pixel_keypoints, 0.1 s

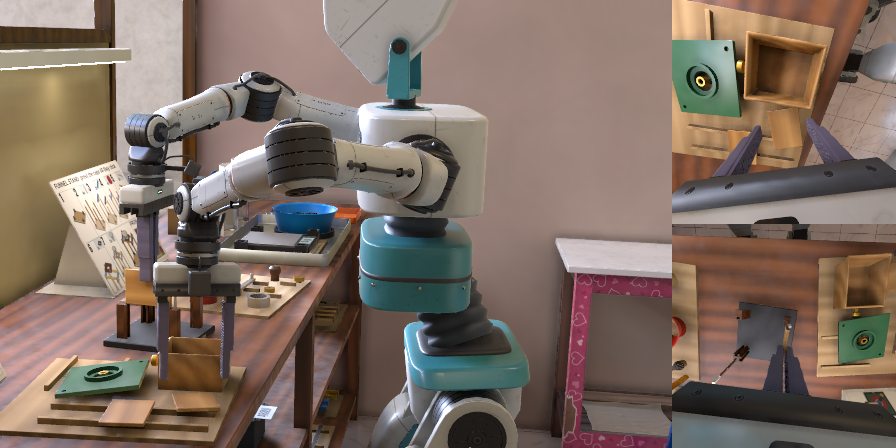R -340 90 1751, -3 98 19, -25 17 -95, 4. L -218 226 1492, -4 100 7, 97 2 26, 82. Base. Camera 573, 3 -98 -19

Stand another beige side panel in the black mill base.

R312479500315574499311578502 L361602500 B500500500
